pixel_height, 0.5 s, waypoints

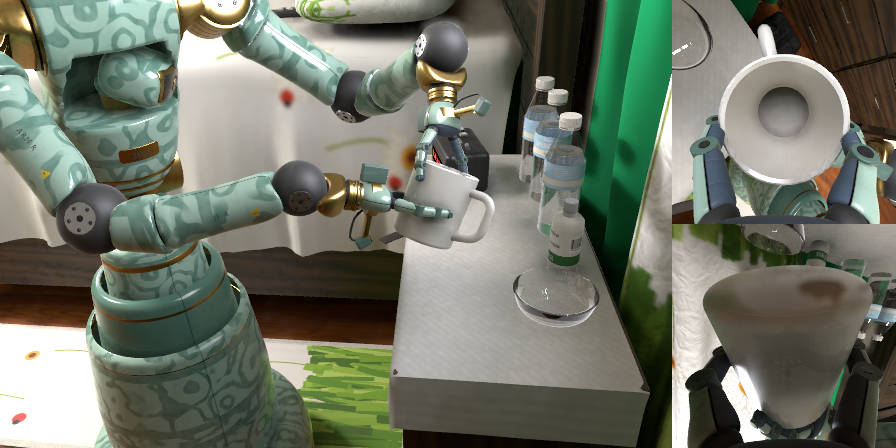R 97 351 648, 95 28 13, -19 24 95, 74, tips 0 -40 97, 0 45 97. L 112 321 663, -7 79 -61, -72 -47 -51, 75, tips 0 44 97, 0 -42 98. Camera 526, -4 49 87, 100 7 0

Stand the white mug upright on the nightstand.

R419206177500500500510t500484496i500516493 L444176206500500500485t500465499i500553488
